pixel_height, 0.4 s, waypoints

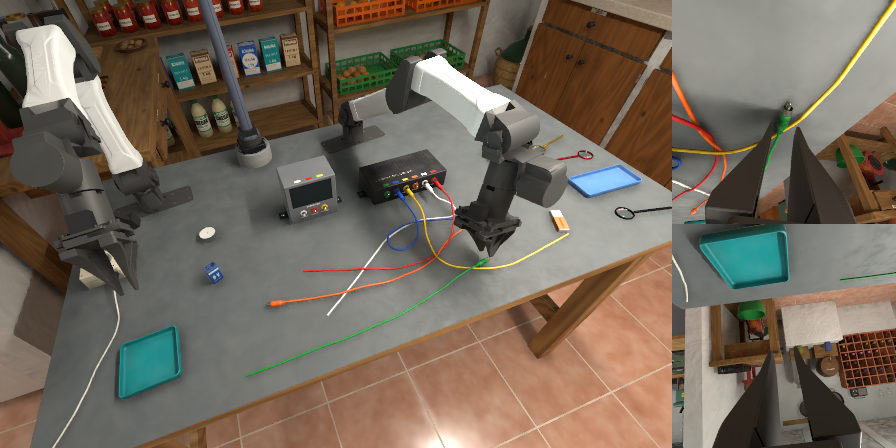R -362 445 294, 32 65 -69, 90 3 44, 19. L 280 564 434, -18 92 -35, 55 -20 -81, 21. Camera 599, -4 73 68, 100 6 0

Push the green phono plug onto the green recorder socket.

R126285154500500500500 L483256020499500500500
